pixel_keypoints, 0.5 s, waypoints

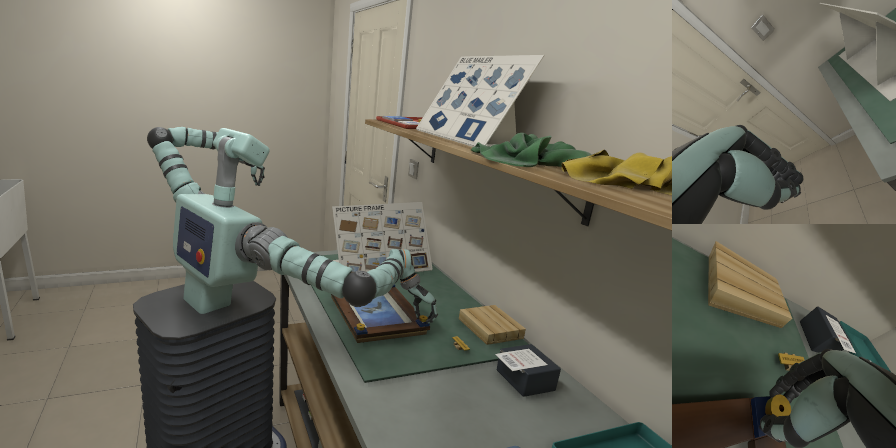R 283 301 1440, -5 94 33, 87 21 -45, 18, tips 13 24 104, 20 53 105, 5 57 105. L -340 -177 1932, -5 94 33, -76 18 -62, 0, tips 12 -36 104, 20 -41 105, 6 -43 105. Base. Camera 1635, 5 -94 -33

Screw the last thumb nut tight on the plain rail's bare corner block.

R590588500579634502593641496t500499500i500501500m500501500 L421397500t500497499i500501499m500502499 B500499500
